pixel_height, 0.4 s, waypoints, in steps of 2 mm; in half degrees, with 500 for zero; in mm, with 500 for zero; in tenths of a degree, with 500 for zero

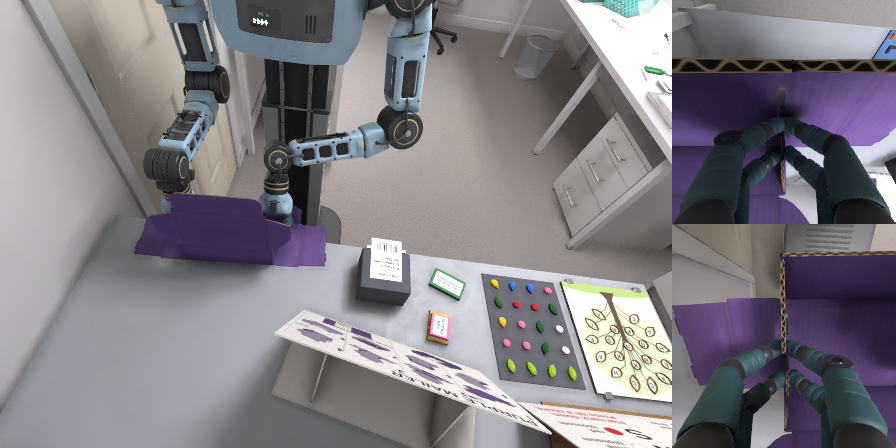R -289 759 510, 0 100 0, 100 0 -2, 0, tips 19 -6 130, 19 7 131, -19 10 130, -19 -3 129. L -81 777 501, -1 87 -49, 100 0 -2, 0, tips 18 4 129, 19 -5 129, -19 -7 130, -19 6 130. Base. Camera 1582, 8 81 58, 99 -10 0

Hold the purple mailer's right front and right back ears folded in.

R194230406t500514493i500479488m500482491r500517490 L275240398500500499500t500480488i500528481m500531479r500468478 B500500500
